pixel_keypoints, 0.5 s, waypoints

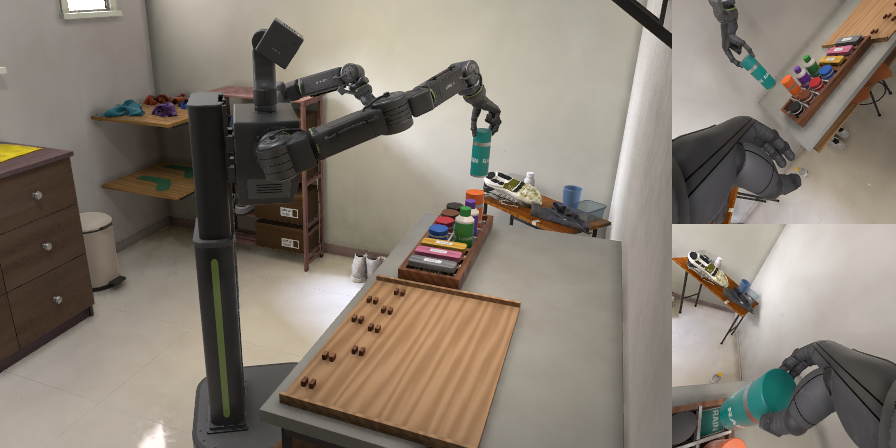R 438 -273 1786, 0 93 37, 91 -15 38, 46, tips 13 9 105, 20 67 105, 5 67 105, -9 36 47, -18 35 43. L 129 -322 2045, 0 93 37, -81 -21 54, 15, tips 13 -25 105, 20 -53 105, 5 -54 105, -9 -34 55, -18 -33 50. Base. Camera 734, 0 -93 -37

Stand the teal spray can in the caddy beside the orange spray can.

R646357526636416528649413524t502524496i499488498m500489497r500500500l501499501 L537304499531356501542358498t499500499i500500500m500500500r500500499l500500500
